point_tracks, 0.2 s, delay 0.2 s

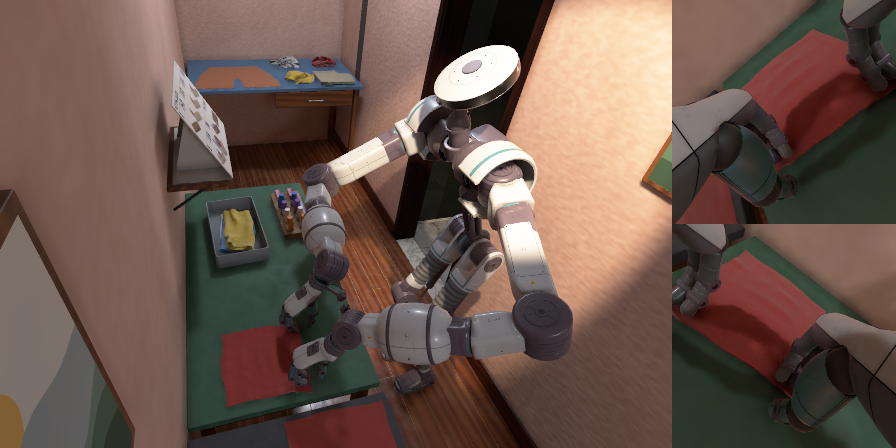R -113 332 1322, 1 77 64, -95 21 -24, 26, tips 22 34 153, 30 80 154, 6 81 154. L -72 443 1187, 3 78 63, 99 -11 9, 25, tips 21 -35 154, 30 -80 154, 6 -81 154. Base. Camera 1110, 7 -78 -62
0: (297.7, 300.8, 1.245)
1: (307.1, 322.5, 1.327)
2: (293.6, 326.4, 1.316)
3: (0.022, 0.034, 0.153)
4: (0.030, 0.080, 0.154)
5: (0.006, 0.081, 0.154)
10: (307.6, 349.9, 1.112)
11: (318.1, 372.4, 1.189)
12: (302.9, 374.6, 1.185)
13: (0.021, -0.035, 0.154)
14: (0.030, -0.080, 0.154)
15: (0.006, -0.081, 0.154)
base: (0.000, 0.000, 0.000)

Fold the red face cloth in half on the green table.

0: (294.6, 297.8, 1.233)
1: (305.2, 319.7, 1.316)
2: (289.7, 324.0, 1.304)
3: (0.022, 0.033, 0.153)
4: (0.030, 0.083, 0.154)
5: (0.006, 0.085, 0.155)
10: (304.6, 347.5, 1.099)
11: (316.6, 370.3, 1.177)
12: (298.9, 372.9, 1.172)
13: (0.021, -0.032, 0.153)
14: (0.030, -0.083, 0.154)
15: (0.005, -0.085, 0.154)
